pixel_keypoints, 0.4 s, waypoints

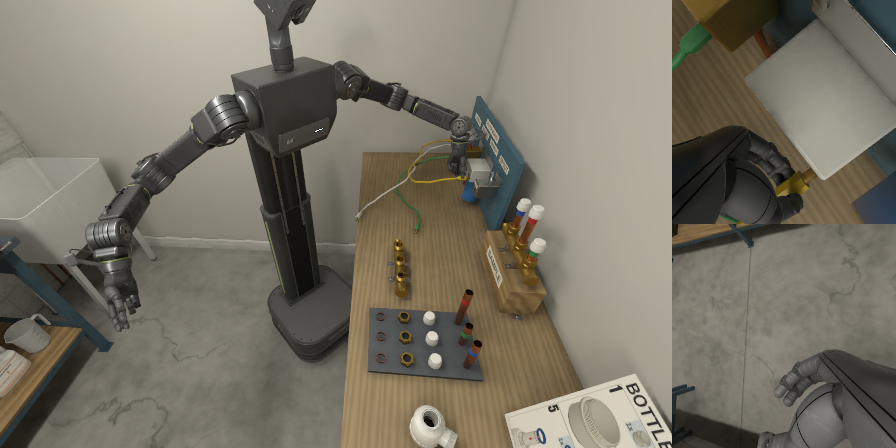R -480 220 702, 53 75 -40, -44 64 63, 33, tips 13 16 104, 20 62 105, 6 62 105, -8 34 56, -18 33 50. L 509 -189 1263, 3 98 -17, -8 -17 -98, 12, tips 13 -29 103, 19 -53 105, 6 -53 104, -9 -36 47, -19 -35 43. Base. Camera 1723, -5 -75 -66

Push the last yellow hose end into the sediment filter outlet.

R275579500288634497287652503t500499500i500501500m500500500r499500500l500500500 L623387499626428504624430494t505472486i499515495m498515492r500500500l500500500 B500500500
